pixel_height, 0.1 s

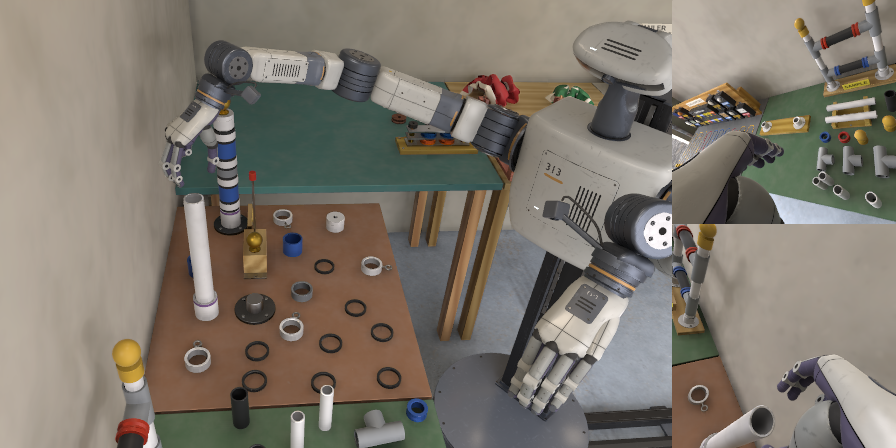R -246 629 975, 2 100 -3, -75 -1 -66, 57, tips 15 12 124, 24 85 126, 6 84 125, -10 40 66, -21 39 59. L 303 600 495, 0 100 0, 73 0 68, 96, tips 15 12 123, 21 -106 124, 4 -106 125, -13 -107 122, -28 -104 102. Camera 1015, 3 61 80, 100 -5 0

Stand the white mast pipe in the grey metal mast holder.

R191177374503498504501t500498500i500499500m500499500r501500500l500500500 L543366416500500500500
